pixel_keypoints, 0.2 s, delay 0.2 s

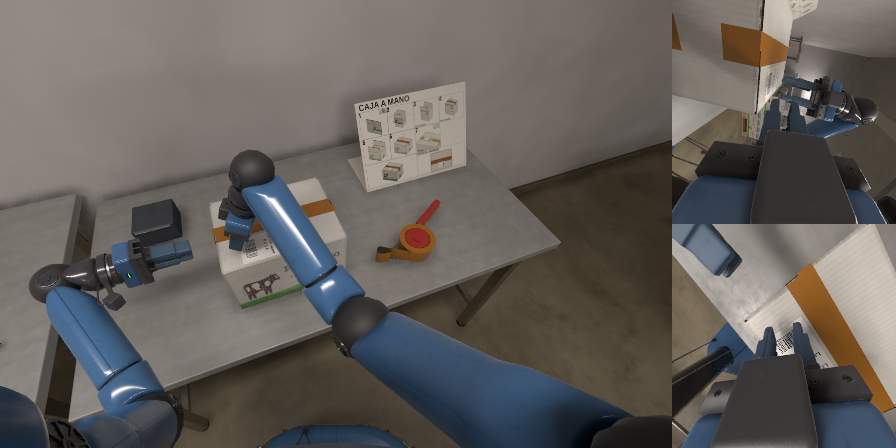R -221 34 712, -34 56 76, 9 -78 62, 26. L -325 58 677, 88 -24 41, 16 -66 -74, 14. Base. Head 0 52. Camera 816, 0 -62 -78

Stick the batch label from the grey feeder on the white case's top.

R447492438422557429432502464 L260540415326493395335529448 B500500500
